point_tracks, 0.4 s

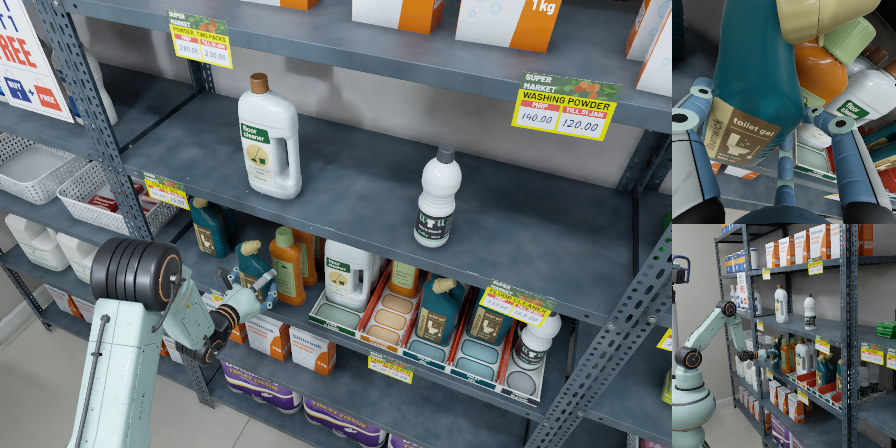R -171 135 1203, 45 -45 77, 89 29 -35, 73, tips 0 -86 143, 17 15 148, -20 15 147. Base. Camera 1071, 0 -72 -69
0: (236.8, 305.4, 1.110)
1: (250.5, 271.2, 1.219)
2: (281.9, 283.5, 1.187)
3: (0.000, -0.086, 0.143)
4: (0.017, 0.015, 0.148)
5: (-0.020, 0.015, 0.147)
base: (0.000, 0.000, 0.000)

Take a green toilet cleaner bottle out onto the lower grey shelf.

0: (227.6, 279.4, 1.170)
1: (243.8, 249.6, 1.276)
2: (268.7, 259.2, 1.249)
3: (0.000, -0.054, 0.151)
4: (0.013, -0.006, 0.142)
5: (-0.012, -0.007, 0.138)
